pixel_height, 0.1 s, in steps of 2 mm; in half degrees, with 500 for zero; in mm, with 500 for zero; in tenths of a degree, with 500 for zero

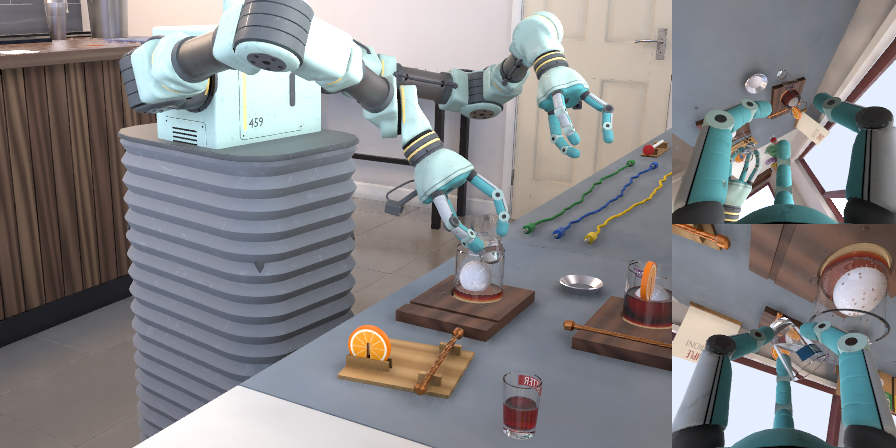R 224 360 1215, 53 76 -37, 60 -3 80, 37, tips 0 -21 147, 26 14 147, -25 14 147. L 442 260 1475, 26 77 -59, 96 -27 6, 60, tips 0 44 146, 21 -12 147, -38 -23 147. Base. Camera 1249, 0 27 96, 100 0 0

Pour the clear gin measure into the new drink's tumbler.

R487236445485481506485t500501500i489498497m511498497 L582142495500500500501t500501500i500500500m500500500
